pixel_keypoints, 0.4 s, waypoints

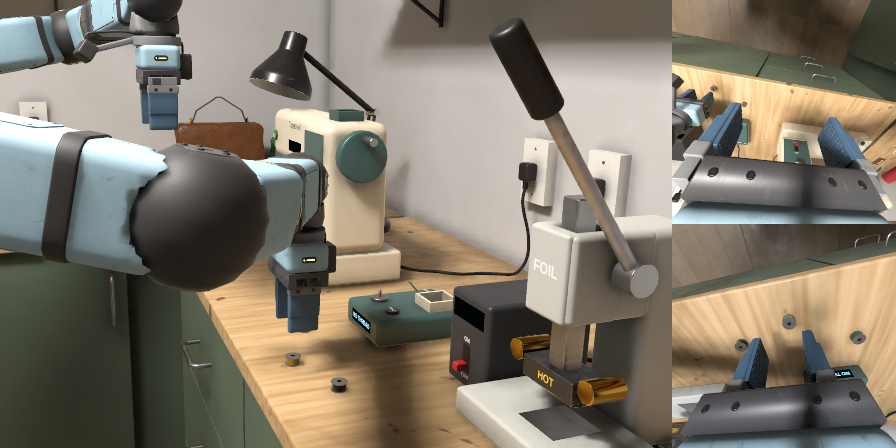R -51 118 930, -2 98 22, -35 -21 91, 44. L -260 -156 1054, -2 97 22, -35 -22 91, 94. Camera 1256, 2 -97 -23

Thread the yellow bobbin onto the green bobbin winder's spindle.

R458537516464681516450656515 L321216500
